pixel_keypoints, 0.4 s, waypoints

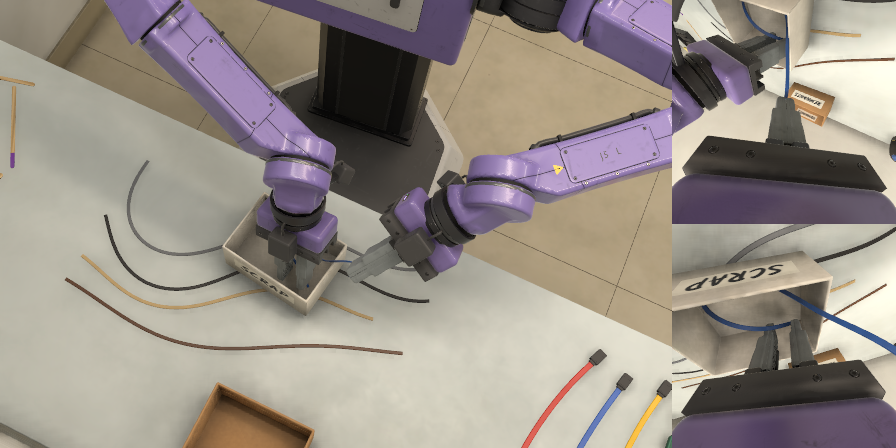R -56 66 1177, -6 65 75, 87 41 -28, 20. L 30 56 1072, -75 46 48, 59 79 16, 0. Camera 1979, 5 -36 -93

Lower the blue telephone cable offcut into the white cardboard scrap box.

R433409444421500448448517447 L600500500
